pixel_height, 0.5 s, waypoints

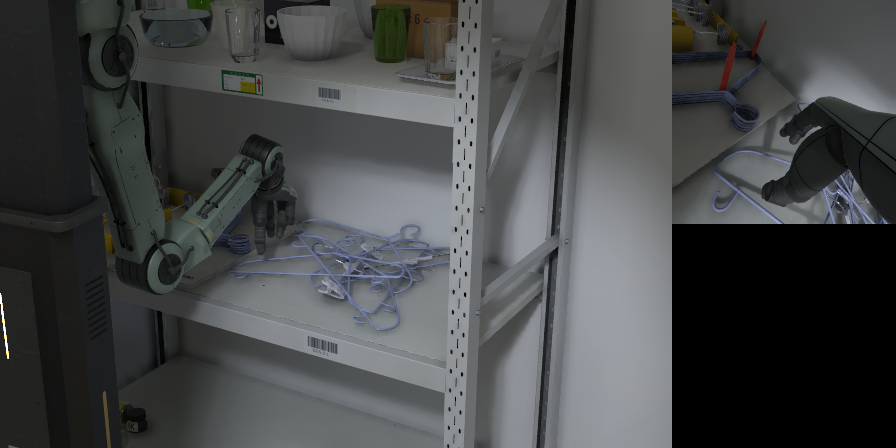R -153 828 2162, -5 100 2, 25 -1 97, 78, tips 20 12 150, 30 111 153, 8 107 149, -13 48 77. Base. Camera 901, 0 35 94, 100 1 0

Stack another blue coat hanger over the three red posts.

R268243064500491501523t500485499i501507497m500508500r500500503 B500500500
